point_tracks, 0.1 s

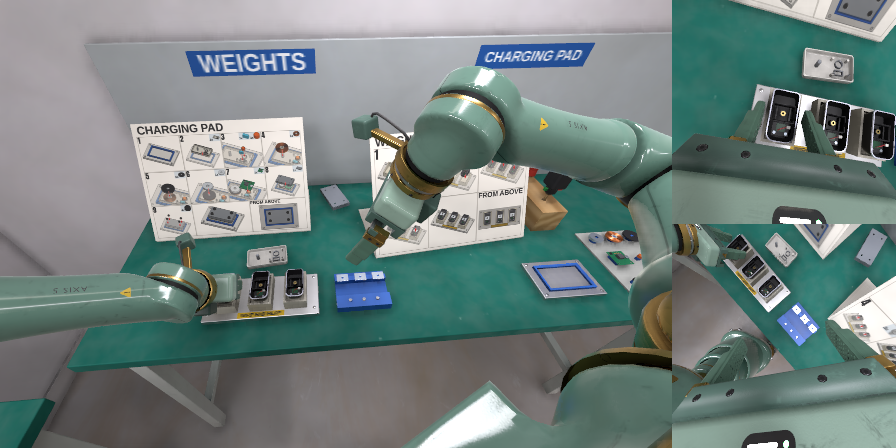R 52 4 436, -34 49 80, 41 -70 59, 110. L -240 133 602, -4 17 98, 100 -5 5, 52. Base. Head -29 44. Camera 576, 0 -71 -70
0: (411.8, 177.8, 0.339)
1: (352.9, 258.3, 0.397)
2: (381.4, 198.7, 0.474)
10: (198.0, 288.7, 0.483)
11: (239.5, 284.1, 0.604)
12: (205.2, 286.3, 0.600)
base: (0.000, 0.000, 0.000)
head: (-0.498, 0.776)

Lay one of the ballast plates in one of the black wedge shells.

0: (415.5, 186.8, 0.362)
1: (358.7, 257.9, 0.420)
2: (379.1, 207.4, 0.490)
10: (190.6, 284.6, 0.462)
11: (235.2, 279.3, 0.583)
12: (199.5, 281.8, 0.579)
head: (-0.497, 0.776)
